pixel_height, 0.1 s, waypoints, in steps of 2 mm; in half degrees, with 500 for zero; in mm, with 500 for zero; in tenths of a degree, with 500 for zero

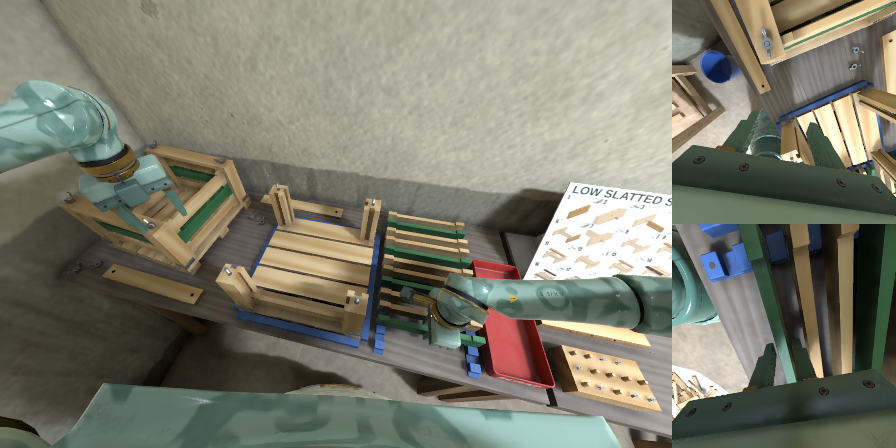R 227 593 150, 0 100 0, 22 0 98, 23. L -362 351 306, 0 100 0, 79 0 62, 66. Base. Camera 1433, 0 77 64, 100 0 0

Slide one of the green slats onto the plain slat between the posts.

R426330417501500500500 L161217541500499499500 B500500501
